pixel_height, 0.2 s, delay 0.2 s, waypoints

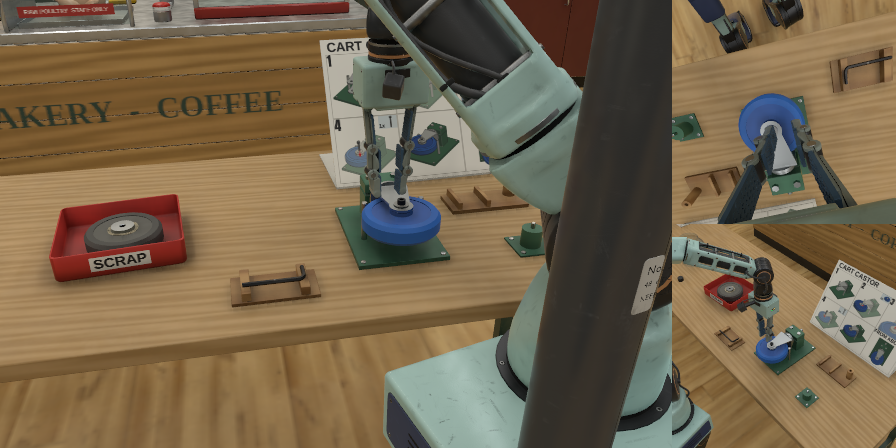R 74 370 831, 1 100 0, -97 1 -22, 26. Base. Camera 509, -1 47 88, 100 1 0

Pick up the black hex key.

R364186140499392500505 B499500500
